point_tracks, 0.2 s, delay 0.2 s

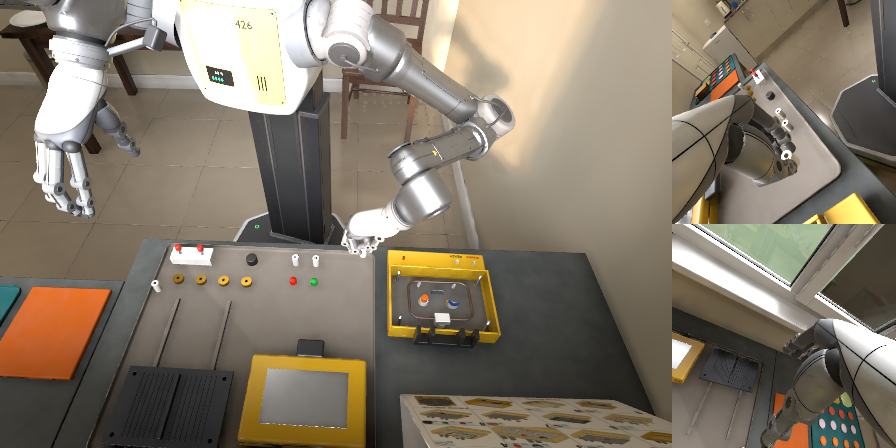R -318 -66 567, 0 64 77, -30 74 -61, 104, tips 9 -10 133, 25 112 135, 7 113 135, -11 113 131. L 65 55 915, 0 64 77, 99 12 -10, 7, tips 17 -39 135, 26 -64 136, 6 -61 135, -11 -47 60. Base. Camera 836, 0 -64 -77
0: (65.7, 102.5, 0.474)
1: (136.3, 148.9, 0.604)
2: (79.7, 207.4, 0.529)
3: (0.009, -0.010, 0.133)
4: (0.025, 0.112, 0.135)
5: (0.007, 0.113, 0.135)
6: (-0.011, 0.113, 0.131)
10: (366.3, 212.4, 0.823)
11: (369.2, 247.7, 0.914)
12: (357.5, 246.3, 0.917)
13: (0.017, -0.039, 0.135)
14: (0.026, -0.064, 0.136)
15: (0.006, -0.061, 0.135)
16: (-0.011, -0.047, 0.060)
base: (0.000, 0.000, 0.000)

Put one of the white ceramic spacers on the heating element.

0: (65.9, 103.0, 0.474)
1: (136.5, 149.2, 0.604)
2: (79.9, 207.8, 0.529)
10: (404.7, 228.7, 0.763)
11: (402.0, 264.4, 0.855)
12: (392.6, 263.3, 0.857)
13: (0.018, -0.051, 0.131)
14: (0.024, -0.056, 0.133)
15: (0.006, -0.058, 0.133)
